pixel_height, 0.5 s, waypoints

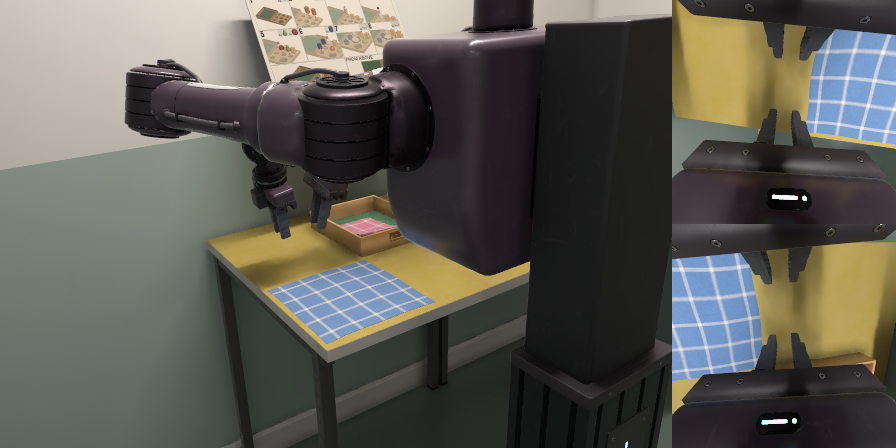R -65 427 1160, -24 97 6, -51 -18 84, 20. L -142 427 1116, 6 97 24, 50 17 -85, 20. Base. Camera 539, -2 35 94, 100 6 0

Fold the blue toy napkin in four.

R345228107493474490513 L283233106488526498513 B500500500
